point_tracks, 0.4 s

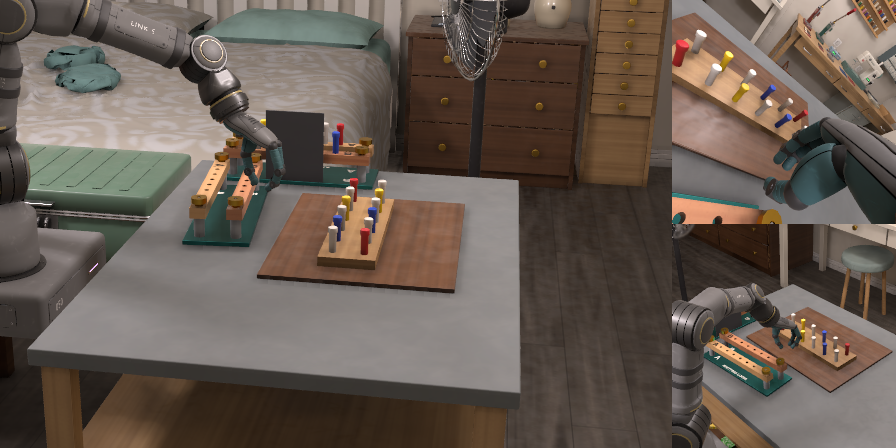R -122 -70 1822, -4 94 34, 87 20 -45, 18, tips 13 27 103, 18 56 104, 4 59 105. Base. Camera 662, 2 -94 -34
0: (261.0, 108.2, 1.780)
1: (250.3, 177.9, 1.830)
2: (269.9, 182.2, 1.813)
3: (0.013, 0.027, 0.103)
4: (0.018, 0.056, 0.104)
5: (0.004, 0.059, 0.105)
base: (0.000, 0.000, 0.000)

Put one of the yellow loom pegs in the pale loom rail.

0: (323.3, 105.2, 1.811)
1: (309.1, 174.0, 1.861)
2: (335.9, 177.8, 1.844)
3: (0.013, 0.019, 0.104)
4: (0.017, 0.060, 0.105)
5: (0.004, 0.060, 0.105)
